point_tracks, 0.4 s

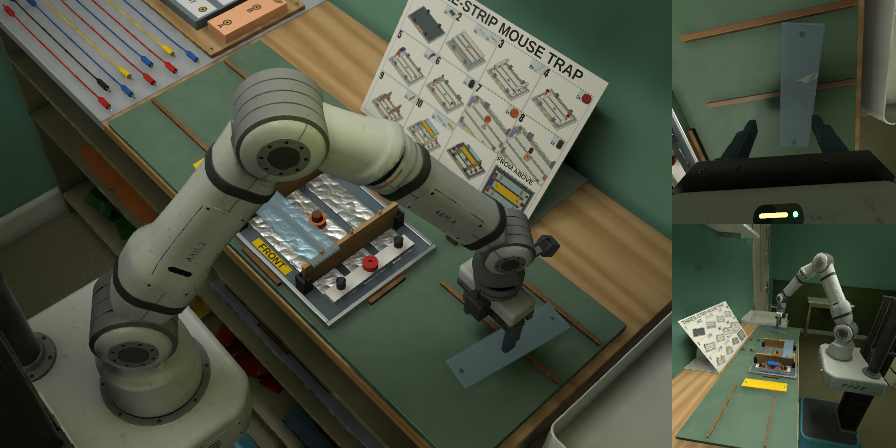R 234 154 1294, 6 59 81, 59 63 -50, 74. Base. Camera 1181, -1 -63 -78
0: (496.1, 282.0, 1.197)
1: (467.6, 303.0, 1.317)
2: (510.0, 345.6, 1.270)
base: (0.000, 0.000, 0.000)

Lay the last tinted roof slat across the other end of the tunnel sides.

0: (509.2, 294.3, 1.201)
1: (483.0, 312.6, 1.323)
2: (520.2, 359.0, 1.272)
